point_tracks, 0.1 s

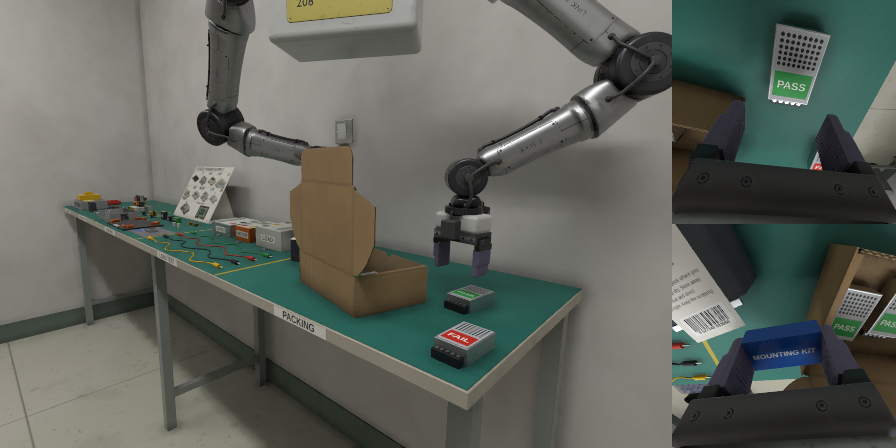R -37 8 989, 0 99 16, 77 11 -63, 69. L 248 81 749, 0 99 16, 59 14 -79, 77. Base. Camera 292, 0 -99 -16
0: (320.7, 180.2, 0.969)
1: (308.7, 224.2, 1.017)
2: (333.9, 227.9, 0.961)
10: (462.7, 203.6, 0.729)
11: (480.9, 269.0, 0.711)
12: (439.3, 258.3, 0.787)
base: (0.000, 0.000, 0.000)

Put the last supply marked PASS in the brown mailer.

0: (333.4, 180.7, 0.929)
1: (322.7, 226.3, 0.979)
2: (344.8, 230.6, 0.918)
10: (466.0, 213.7, 0.729)
11: (484.5, 279.3, 0.711)
12: (442.4, 267.7, 0.787)
